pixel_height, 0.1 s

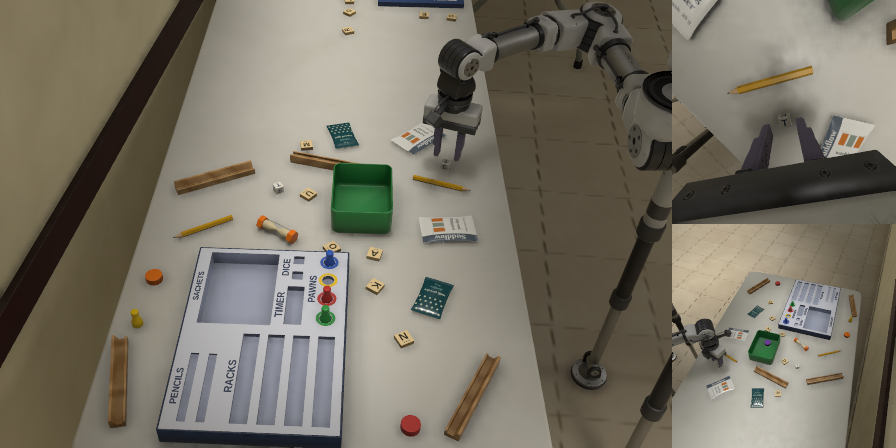R 243 1011 1294, 0 100 0, -93 0 38, 34. Base. Camera 1056, 0 69 73, 100 -1 0

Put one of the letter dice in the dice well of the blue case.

R445156029 B500500500
